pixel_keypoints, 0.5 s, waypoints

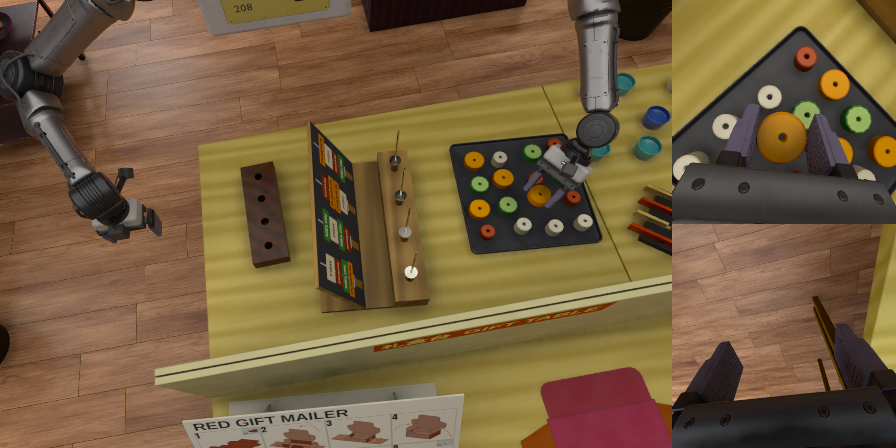R -466 15 1075, 5 41 91, 99 -16 1, 94. L 461 -69 1043, -45 72 52, -67 -66 34, 48. Base. Camera 1047, -5 -41 -91

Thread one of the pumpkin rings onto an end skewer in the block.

R274474499 L715410423661455433680487432 B500500500
